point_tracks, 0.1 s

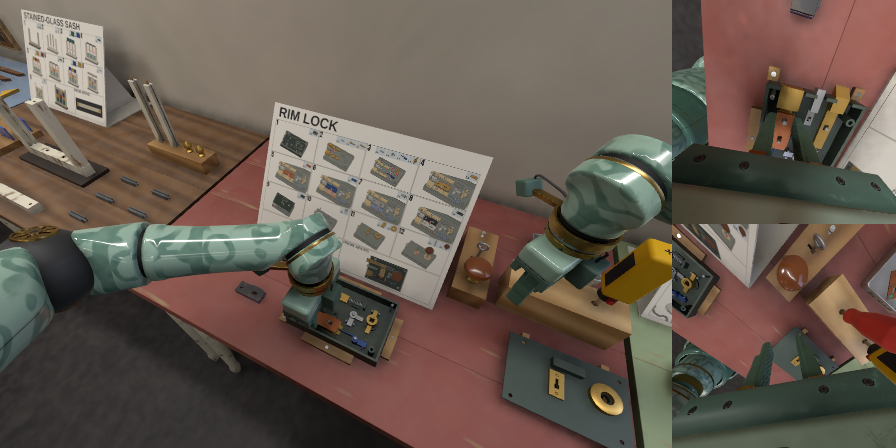R 284 97 463, -1 66 75, 86 -38 34, 32. L -37 167 575, 0 67 74, 44 -67 60, 23. Base. Head 0 48. Camera 565, 0 -67 -74
0: (571.1, 237.7, 0.373)
1: (513.3, 296.3, 0.454)
2: (536.0, 280.5, 0.472)
10: (311.0, 278.3, 0.486)
11: (320.4, 303.3, 0.588)
12: (309.2, 322.9, 0.562)
base: (0.000, 0.000, 0.000)
head: (0.000, 0.838)

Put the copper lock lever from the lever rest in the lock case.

0: (571.0, 237.7, 0.373)
1: (513.3, 296.3, 0.454)
2: (535.9, 280.5, 0.472)
10: (311.1, 279.0, 0.488)
11: (317.6, 308.9, 0.583)
12: (312.4, 318.0, 0.571)
